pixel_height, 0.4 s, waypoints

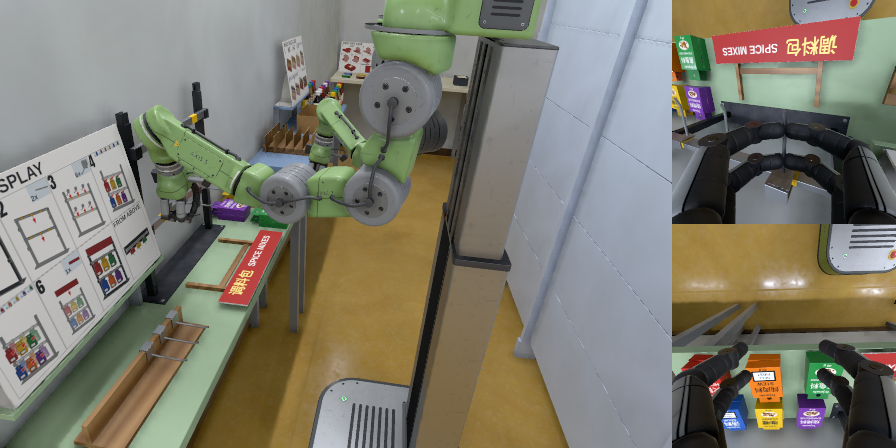R -44 578 1382, -17 99 2, -13 0 -99, 79, tips 18 -48 147, 18 47 147, -18 47 147, -18 -47 147. L -340 496 952, 2 94 34, -13 34 -93, 0, tips 18 8 130, 18 -7 130, -18 -7 131, -18 8 131. Base. Camera 698, 3 47 88, 100 -6 0

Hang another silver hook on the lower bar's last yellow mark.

R313183120500500500501t500500500i500501499m500501499r500500500 L181214199502499500500t500493496i500514491m500514491r500485489 B500500500
